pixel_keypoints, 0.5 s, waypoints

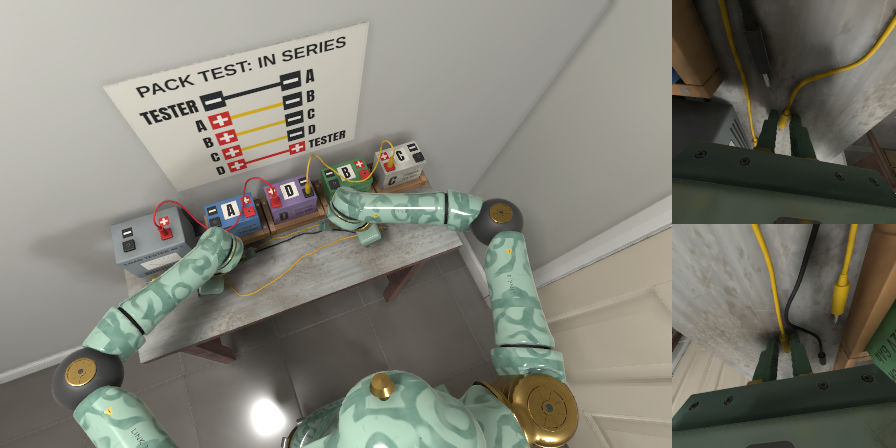R 100 16 985, 36 24 90, -34 -87 36, 18. L -320 142 915, -44 44 78, 21 90 -39, 18. Base. Camera 922, 4 -40 -92

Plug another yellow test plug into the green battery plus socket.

R524491500540512503536502497 L375561501366594505365582498 B500500500
